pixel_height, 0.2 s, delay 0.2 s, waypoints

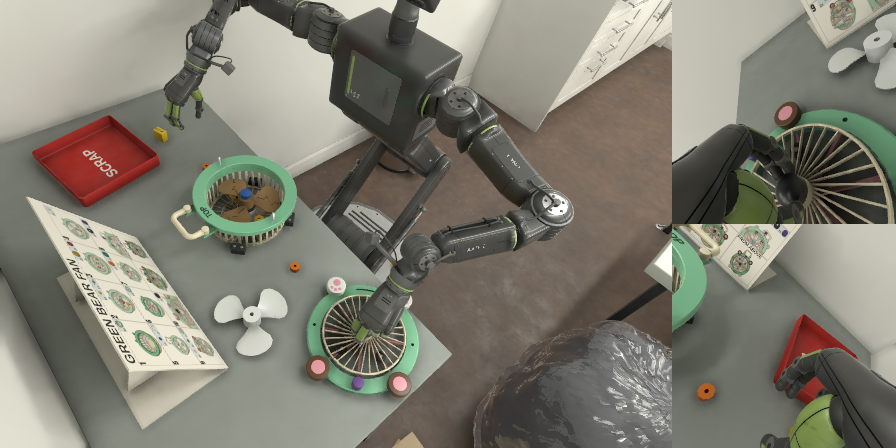R -309 835 964, 1 100 0, -67 1 -74, 46, tips 15 16 124, 24 78 125, 7 77 125, -10 40 66, -21 39 59. L 175 902 410, 0 100 0, 62 0 78, 28, tips 15 -25 124, 24 -68 125, 6 -69 125, -10 -43 56, -22 -41 51. Base. Camera 962, 9 79 60, 99 -12 0

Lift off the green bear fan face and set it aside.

R187118126500501500499t500500500i500499500m500500500r500500499l500500499 L365326059500500500502t500502500i500498500m500498500r500501500l501501501 B500500500
